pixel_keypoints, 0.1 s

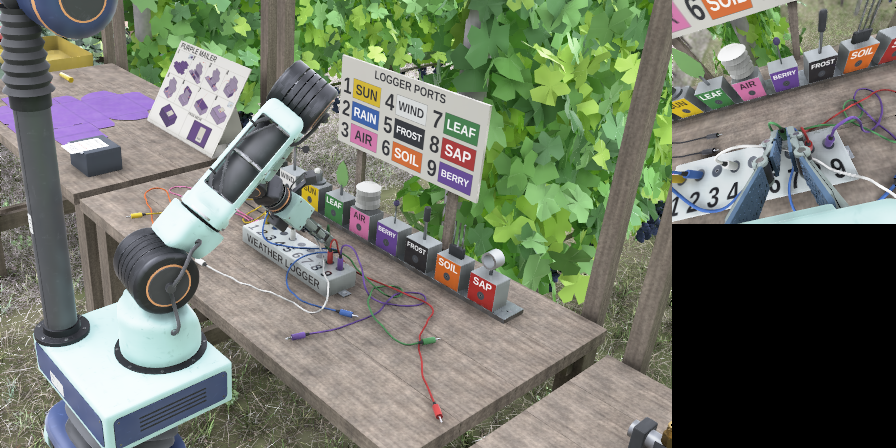R -29 30 1762, 50 45 74, 65 37 -66, 11. Base. Camera 922, 5 -89 -45

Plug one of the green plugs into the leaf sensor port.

R454484496480518494485523498 B500500500
